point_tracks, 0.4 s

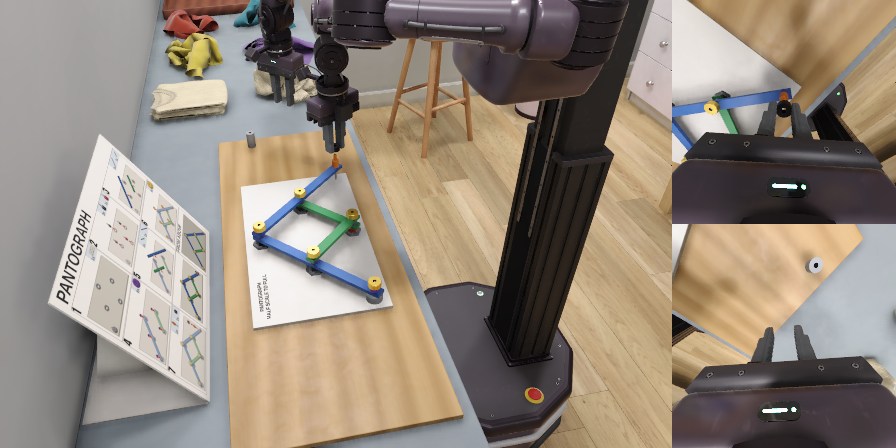R -130 -314 1396, 3 78 63, -83 -33 45, 29. L -2 -177 1236, 4 78 63, 75 -44 50, 20. Base. Camera 1541, -3 -77 -63
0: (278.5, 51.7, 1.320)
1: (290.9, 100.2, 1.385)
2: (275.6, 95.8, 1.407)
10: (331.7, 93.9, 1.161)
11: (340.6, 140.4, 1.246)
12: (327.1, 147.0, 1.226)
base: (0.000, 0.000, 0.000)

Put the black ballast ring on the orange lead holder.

0: (278.4, 51.7, 1.319)
1: (290.9, 100.2, 1.384)
2: (275.6, 95.8, 1.405)
10: (331.4, 96.2, 1.166)
11: (336.8, 143.9, 1.247)
12: (330.1, 147.2, 1.237)
